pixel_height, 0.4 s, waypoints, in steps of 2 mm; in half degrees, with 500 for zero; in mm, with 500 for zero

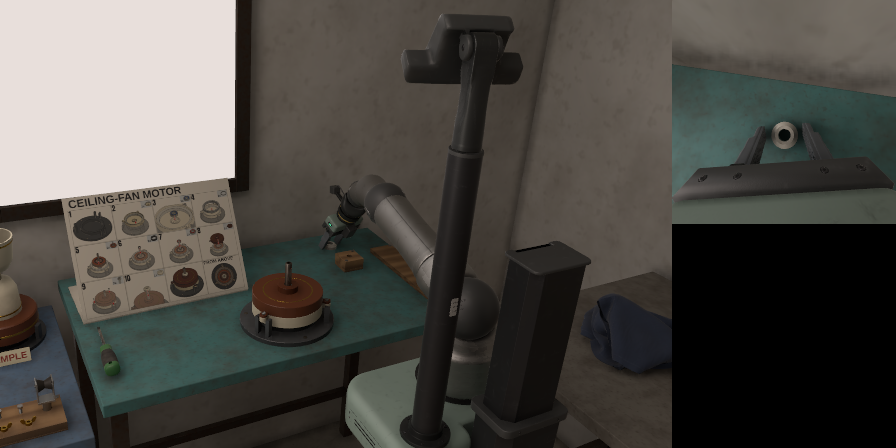R 42 930 1928, -34 87 36, 73 0 68, 52. Camera 1748, 3 41 91, 100 -6 0

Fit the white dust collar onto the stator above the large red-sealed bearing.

R329241408501500501460
